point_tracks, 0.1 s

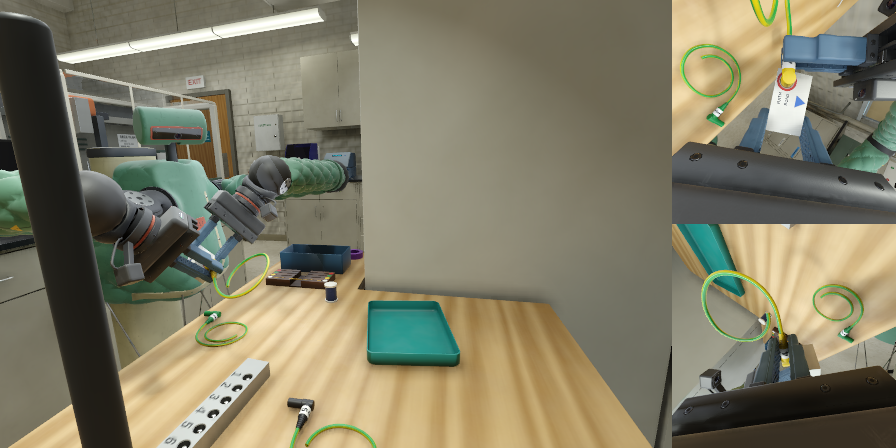R -218 82 584, 55 52 65, -72 69 6, 13. L -256 61 645, -57 77 -29, -61 -63 -49, 39. Camera 340, -4 -98 -20
0: (147.1, 235.6, 0.506)
1: (216.8, 263.6, 0.583)
2: (203.7, 276.3, 0.585)
10: (242.2, 207.2, 0.680)
11: (189.4, 245.3, 0.631)
12: (214.1, 263.2, 0.660)

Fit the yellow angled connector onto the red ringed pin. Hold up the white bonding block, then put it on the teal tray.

0: (145.6, 231.1, 0.516)
1: (211.7, 265.7, 0.585)
2: (203.5, 273.7, 0.586)
10: (240.6, 201.4, 0.678)
11: (198.7, 247.6, 0.637)
12: (207.5, 253.4, 0.649)
